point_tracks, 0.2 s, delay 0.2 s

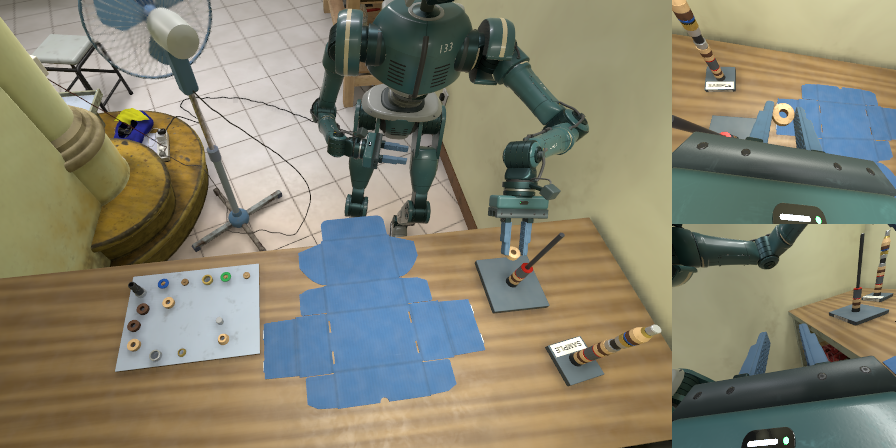R 209 -214 1100, 98 17 -10, -20 82 -54, 42. L 400 57 800, -2 99 13, -100 -2 -1, 29. Base. Camera 967, 1 -54 -84
0: (364.1, 148.1, 1.112)
1: (403.5, 146.7, 1.116)
2: (401.6, 161.1, 1.083)
10: (517.7, 195.0, 0.784)
11: (502.4, 248.4, 0.799)
12: (524.1, 248.8, 0.800)
base: (0.000, 0.000, 0.000)

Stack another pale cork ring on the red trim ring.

0: (364.2, 148.0, 1.112)
1: (403.6, 146.6, 1.116)
2: (401.7, 160.9, 1.083)
10: (521.1, 192.4, 0.782)
11: (507.4, 246.0, 0.796)
12: (525.7, 246.3, 0.797)
